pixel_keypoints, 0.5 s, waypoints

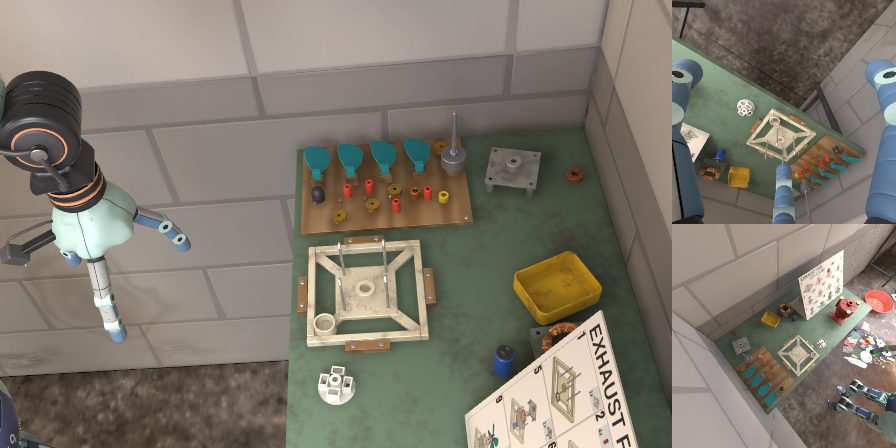R -256 62 926, 10 64 77, -8 -76 64, 142, tips 0 -79 147, 68 40 147, -68 40 147. Base. Camera 1035, -10 -64 -77

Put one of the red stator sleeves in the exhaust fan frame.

R258490511287648524297525497t500516500i482490500m518490500
